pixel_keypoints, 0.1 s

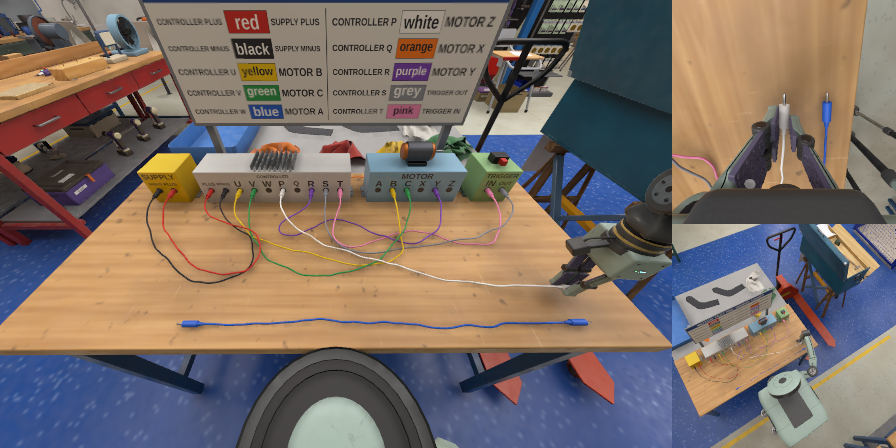R 495 129 475, 3 69 72, -11 72 -68, 12. Base. Head 0 46. Camera 477, 0 -69 -72

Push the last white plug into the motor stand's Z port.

R782510471727562468734575484 B500500500 E501500
